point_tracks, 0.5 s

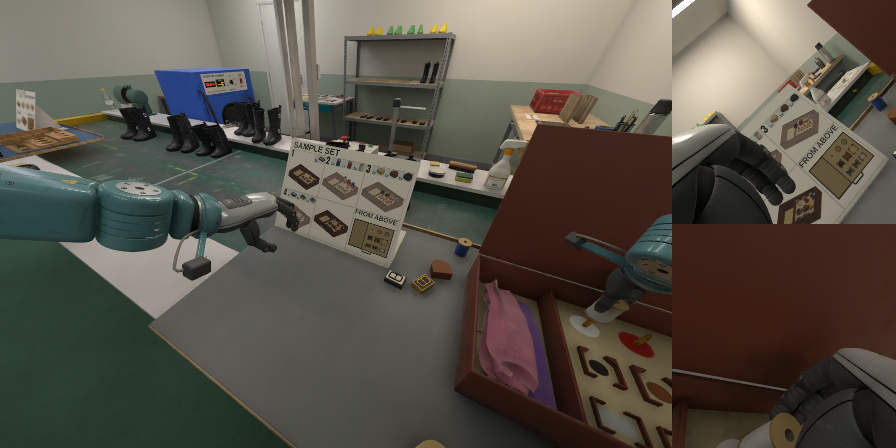R 520 151 427, 5 80 60, 92 -27 28, 26, tips 15 28 124, 22 68 125, 4 70 125. L -108 23 444, 28 53 80, -62 74 -27, 41, tips 15 -19 124, 21 -75 125, 4 -75 125. Base. Head 0 37. Camera 490, 0 -80 -60
0: (658.4, 257.6, 0.356)
1: (600.3, 306.5, 0.421)
2: (614.3, 297.8, 0.434)
3: (0.015, 0.028, 0.124)
4: (0.022, 0.068, 0.125)
5: (0.004, 0.070, 0.125)
10: (243.9, 196.6, 0.348)
11: (269.7, 246.5, 0.435)
12: (291.0, 223.3, 0.452)
13: (0.015, -0.019, 0.124)
14: (0.021, -0.075, 0.125)
15: (0.004, -0.075, 0.125)
base: (0.000, 0.000, 0.000)
head: (0.001, 0.649)

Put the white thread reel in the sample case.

0: (651.4, 263.2, 0.364)
1: (597.7, 308.9, 0.431)
2: (607.1, 303.1, 0.440)
3: (0.016, 0.041, 0.120)
4: (0.020, 0.060, 0.123)
5: (0.004, 0.064, 0.124)
10: (243.8, 196.6, 0.348)
11: (269.7, 246.5, 0.435)
12: (291.0, 223.2, 0.452)
13: (0.016, -0.019, 0.124)
base: (0.000, 0.000, 0.001)
head: (0.003, 0.648)
